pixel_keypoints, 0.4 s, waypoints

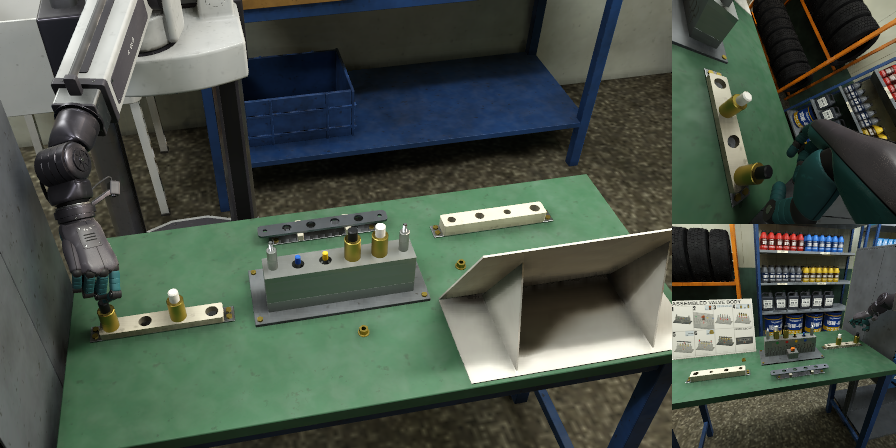R -408 124 1220, -21 85 49, 66 49 -57, 18, tips 17 22 105, 17 74 105, 7 36 86, -8 31 78, -18 32 70. Base. Camera 1014, -1 -74 -68

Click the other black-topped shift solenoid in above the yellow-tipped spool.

R266529509257607508266624510i500500500m500500500r500500500l500500500 B500500500
